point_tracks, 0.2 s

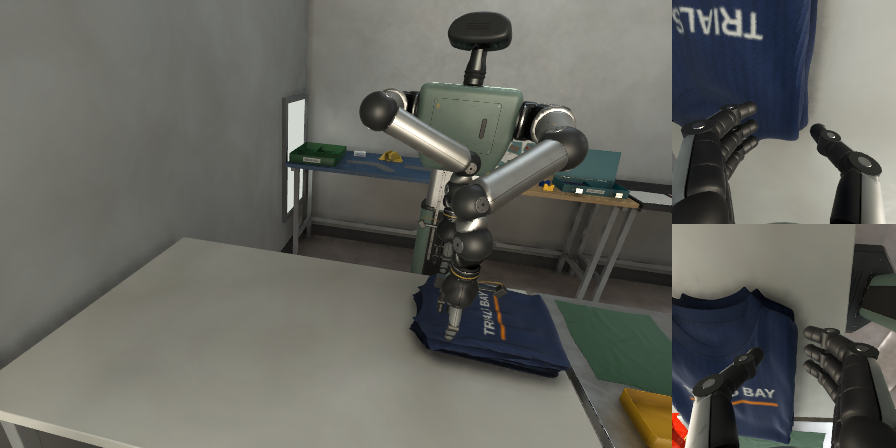R 326 124 1099, -10 94 31, 24 -28 93, 46, tips 0 -33 145, 23 31 147, 0 31 147, -23 30 147. L 270 230 856, -3 83 55, -27 53 -80, 61, tips 0 40 145, 23 -39 147, 0 -38 147, -23 -38 147. Base. Camera 645, 6 -91 -41
0: (449.7, 226.7, 1.061)
1: (442.3, 268.2, 1.068)
2: (441.6, 259.7, 1.130)
3: (0.000, -0.033, 0.145)
4: (0.023, 0.031, 0.147)
5: (0.000, 0.031, 0.147)
6: (-0.023, 0.030, 0.147)
10: (459.7, 282.6, 0.790)
11: (448.3, 333.3, 0.824)
12: (449.0, 307.9, 0.889)
13: (0.000, 0.040, 0.145)
14: (0.023, -0.039, 0.147)
15: (0.000, -0.038, 0.147)
16: (-0.023, -0.038, 0.147)
base: (0.000, 0.000, 0.000)

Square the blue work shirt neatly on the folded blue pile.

0: (449.3, 227.2, 1.062)
1: (441.9, 268.6, 1.069)
2: (441.2, 260.1, 1.131)
3: (0.000, -0.032, 0.145)
10: (459.6, 282.6, 0.790)
11: (448.1, 335.2, 0.819)
12: (449.0, 306.1, 0.893)
13: (0.000, 0.047, 0.145)
14: (0.023, -0.046, 0.147)
15: (0.000, -0.045, 0.147)
16: (-0.023, -0.045, 0.147)
